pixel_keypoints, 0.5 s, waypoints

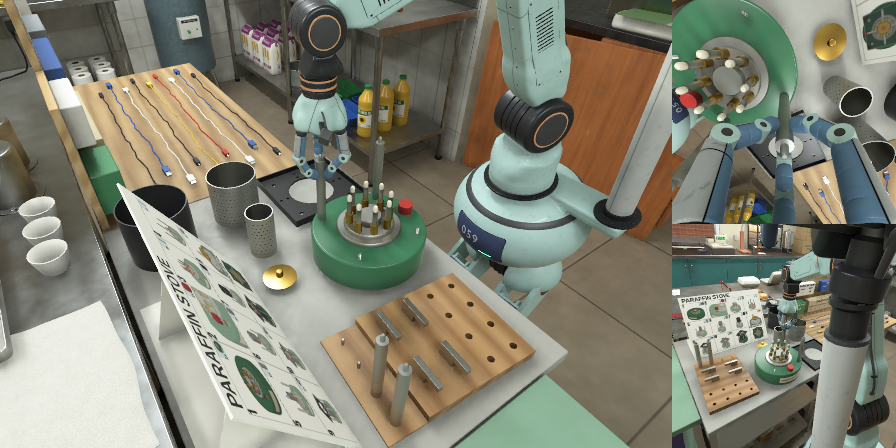R -28 -101 804, 0 77 64, -93 -24 29, 12, tips 0 -14 146, 13 7 146, -12 7 146. Base. Camera 627, 0 -77 -64

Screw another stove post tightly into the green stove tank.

R482330501484425497484416505t501513494i482490490m517491490 B500500500
